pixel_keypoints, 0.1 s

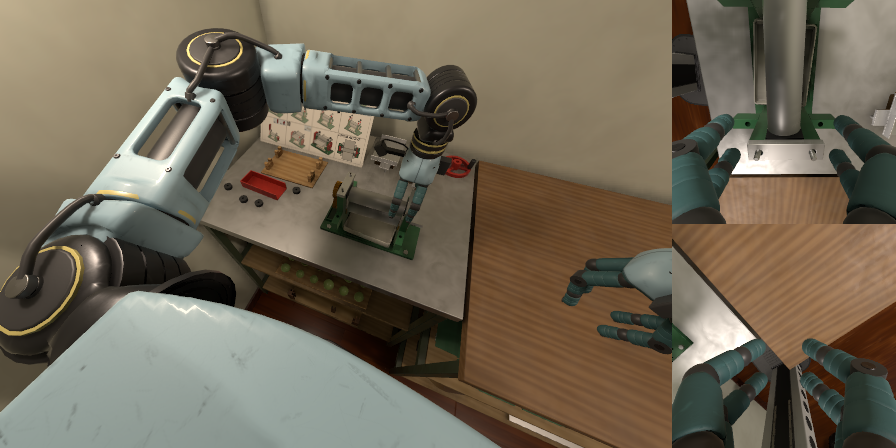R 385 123 329, 0 55 83, 52 71 -48, 32, tips 19 -24 131, 19 24 131, -19 24 131, -19 -25 131. L 160 -60 510, 0 55 84, 37 -78 51, 90, tips 18 53 131, 19 -53 131, -19 -52 131, -19 54 131. Base. Head 29 56. Camera 557, 0 -56 -83

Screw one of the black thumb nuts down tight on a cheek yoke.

R864580501741602497777645504t500499500i500500500m500501500r500499499 L587392489574433488564482494t500496500i500505500m500503500r500495500 B500500500 E500500
